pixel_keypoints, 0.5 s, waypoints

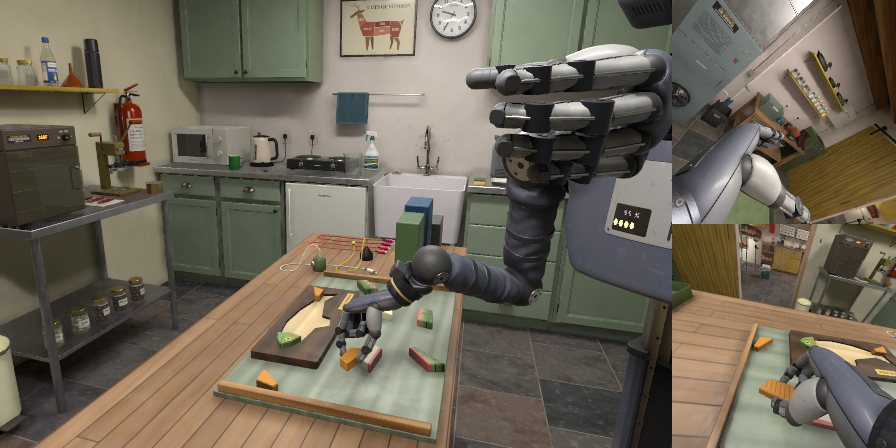R 31 242 856, -25 96 -9, -84 -17 52, 10, tips 15 29 124, 15 65 125, 7 44 64, -10 41 57, -21 40 52. L 106 -91 298, -99 -3 13, 13 -36 92, 96, tips 15 12 123, 21 -106 124, 4 -106 125, -13 -107 122, -28 -104 102. Base. Camera 1358, 1 -97 -26

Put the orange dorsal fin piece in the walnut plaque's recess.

R532587518513677534507669534t501511497i501489497m500501498r500500500l500501499 L853290501 B500500501
